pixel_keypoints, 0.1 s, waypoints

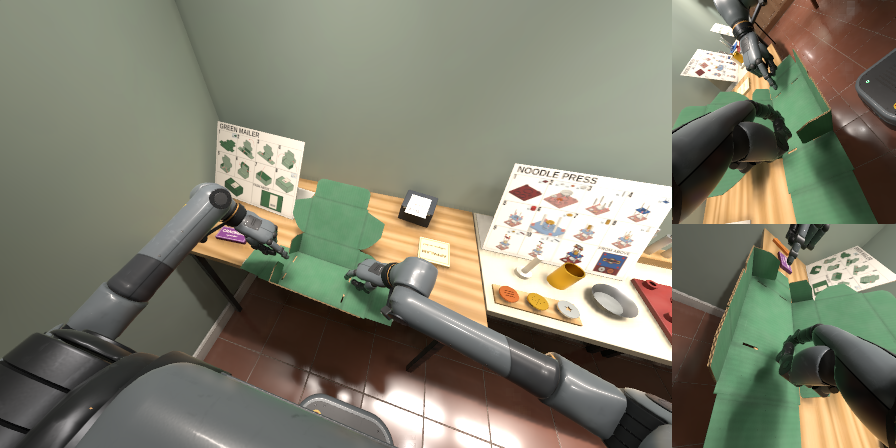R 87 188 663, 2 62 78, -73 -53 44, 0, tips 36 77 94, 29 110 121, 6 40 65, -13 38 60. L -208 76 680, -1 55 84, -98 -17 10, 0, tips 35 -78 94, 29 -110 121, 6 -40 65, -13 -38 60. Head 18 47. Camera 1454, 0 -68 -73

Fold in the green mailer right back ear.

R551576454546609456541601459t500500500i500500500m500500501r500500500 L436513499441542501447543501i500499500m500500500r500500500
